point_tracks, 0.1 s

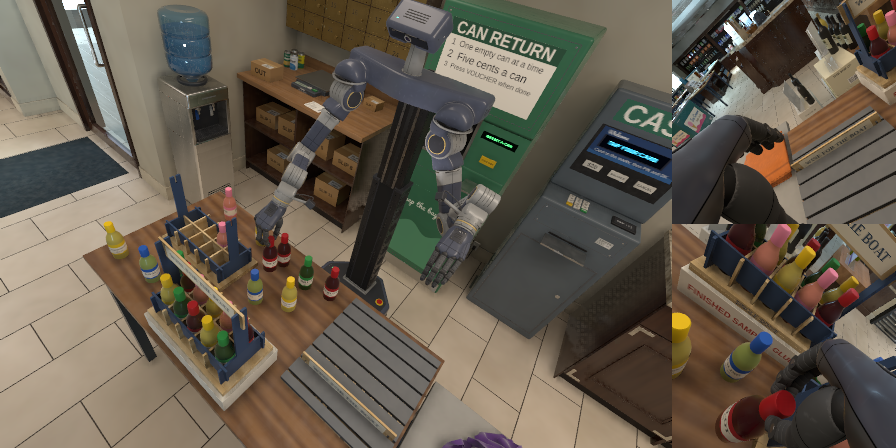R -226 54 1116, -16 72 67, -62 46 -64, 19, tips 15 28 124, 24 62 126, 6 62 125, -9 40 60, -21 40 54. L 270 127 912, -29 82 50, 54 -29 79, 96, tips 15 12 123, 21 -106 124, 4 -106 125, -13 -107 122, -28 -104 102. Base. Camera 1013, 15 -72 -67
0: (270.0, 212.9, 1.035)
1: (273.4, 236.1, 1.128)
2: (264.9, 241.7, 1.104)
3: (0.015, 0.028, 0.124)
4: (0.024, 0.062, 0.126)
5: (0.006, 0.062, 0.125)
6: (-0.009, 0.040, 0.060)
7: (-0.021, 0.040, 0.054)
10: (451.4, 234.2, 0.852)
11: (437.2, 260.5, 0.958)
12: (424.4, 277.0, 0.866)
13: (0.015, 0.012, 0.123)
14: (0.021, -0.106, 0.124)
15: (0.004, -0.106, 0.125)
16: (-0.013, -0.107, 0.122)
17: (-0.028, -0.104, 0.102)
base: (0.000, 0.000, 0.000)

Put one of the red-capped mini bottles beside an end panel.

0: (269.9, 209.5, 1.025)
1: (271.9, 234.1, 1.114)
2: (266.5, 237.6, 1.099)
3: (0.017, 0.049, 0.117)
4: (0.022, 0.050, 0.122)
5: (0.006, 0.051, 0.120)
6: (-0.009, 0.041, 0.057)
7: (-0.021, 0.040, 0.053)
10: (451.3, 234.2, 0.852)
11: (437.2, 260.5, 0.958)
12: (424.4, 277.0, 0.866)
